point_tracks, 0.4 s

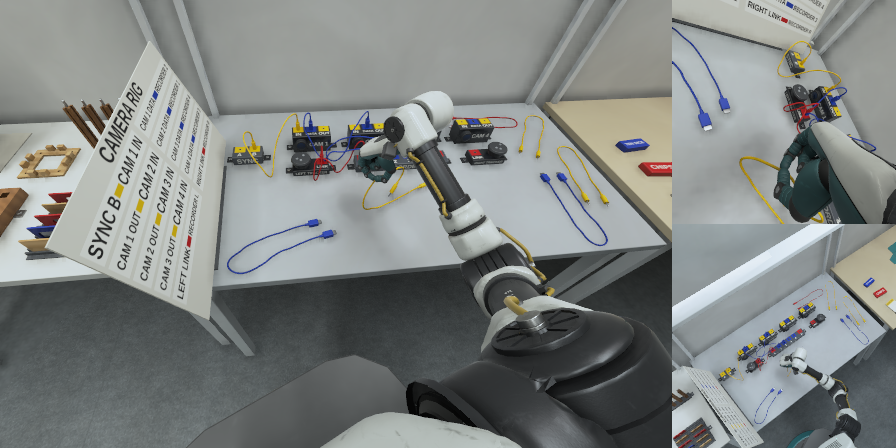R 97 -108 731, 9 66 75, -78 -42 47, 0, tips 17 39 107, 19 51 108, 7 45 63, -10 43 56, -22 42 51. Base. Head -29 50. Camera 1403, 3 -60 -80
0: (374.5, 137.2, 0.642)
1: (377.5, 181.0, 0.727)
2: (370.7, 178.2, 0.736)
3: (0.017, 0.039, 0.107)
4: (0.019, 0.051, 0.108)
5: (0.007, 0.045, 0.063)
6: (-0.010, 0.043, 0.056)
7: (-0.022, 0.042, 0.051)
base: (0.000, 0.000, 0.000)
head: (-0.499, 0.867)

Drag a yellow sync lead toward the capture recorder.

0: (357.6, 165.8, 0.683)
1: (358.9, 202.3, 0.774)
2: (352.8, 198.7, 0.782)
3: (0.020, 0.055, 0.095)
4: (0.023, 0.036, 0.096)
